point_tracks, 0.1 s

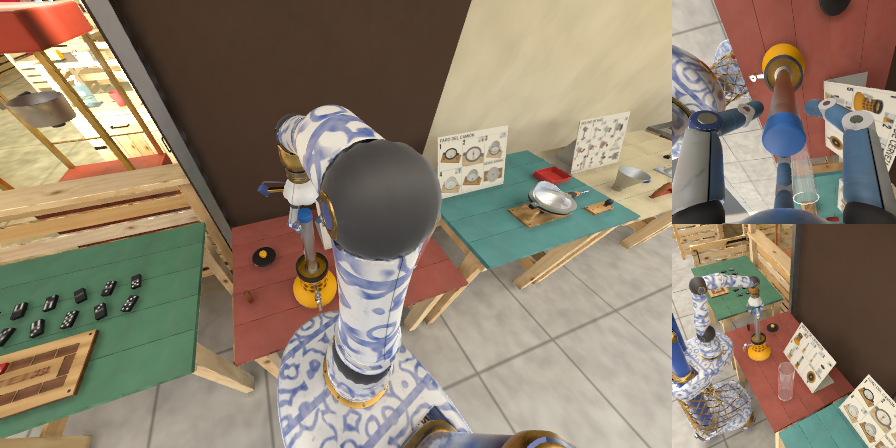R -86 -11 633, -2 67 74, 40 -68 62, 54, tips 0 -35 146, 31 17 147, -31 18 146. Base. Camera 873, 0 -67 -74
0: (300.2, 185.3, 0.543)
1: (297.8, 228.1, 0.610)
2: (310.5, 210.6, 0.655)
3: (0.000, -0.035, 0.146)
4: (0.031, 0.017, 0.147)
5: (-0.031, 0.018, 0.146)
base: (0.000, 0.000, 0.000)

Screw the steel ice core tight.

0: (299.9, 185.1, 0.542)
1: (304.2, 228.8, 0.607)
2: (304.6, 209.6, 0.657)
3: (0.000, -0.034, 0.146)
4: (0.031, 0.017, 0.146)
5: (-0.031, 0.018, 0.147)
